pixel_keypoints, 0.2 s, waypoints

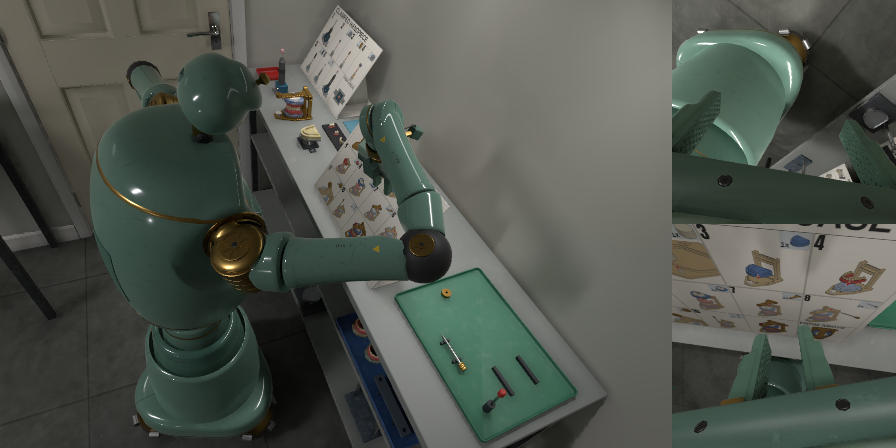R 112 -92 991, 10 51 85, 66 60 -45, 26. L -485 -2 1435, -5 85 52, 69 -34 63, 110. Base. Camera 1744, 11 -68 -72

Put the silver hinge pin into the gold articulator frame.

R544391501539432501552448501 L356452501377488500343507500 B470459429
